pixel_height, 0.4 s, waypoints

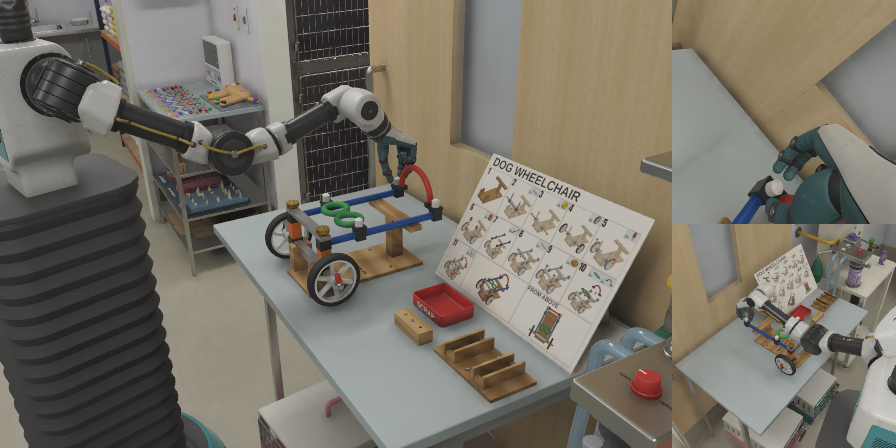R 121 556 1477, 7 100 -3, 76 -3 65, 26, tips 15 27 124, 24 67 125, 7 67 126, -10 41 65, -21 39 58. Base. Camera 734, -2 42 91, 100 5 0

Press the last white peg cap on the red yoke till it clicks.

R384154238499500501504t500496500i500504500m500504500r500499500l500500500 B500500500
